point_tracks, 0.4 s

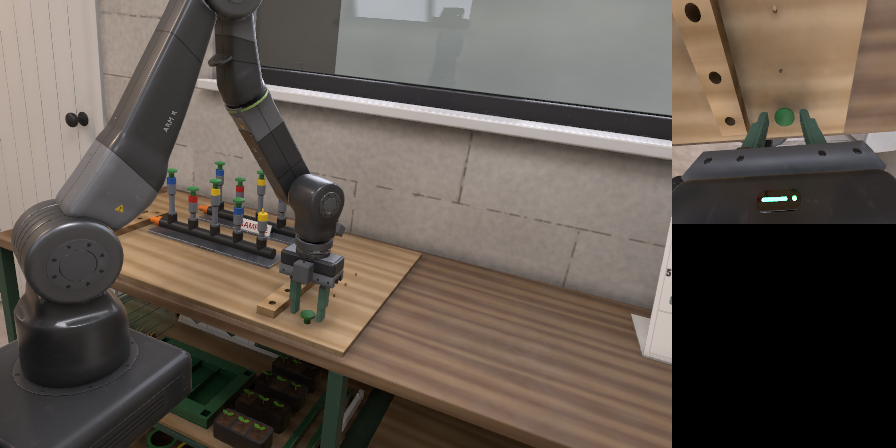R -54 166 910, -10 94 34, 91 22 -36, 44. Base. Camera 508, 10 -94 -34
0: (311.9, 252.1, 0.869)
1: (292.2, 304.5, 0.921)
2: (321.9, 314.3, 0.898)
base: (0.000, 0.000, 0.000)

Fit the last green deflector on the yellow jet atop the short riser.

0: (311.7, 254.8, 0.871)
1: (292.1, 306.9, 0.923)
2: (321.7, 316.7, 0.900)
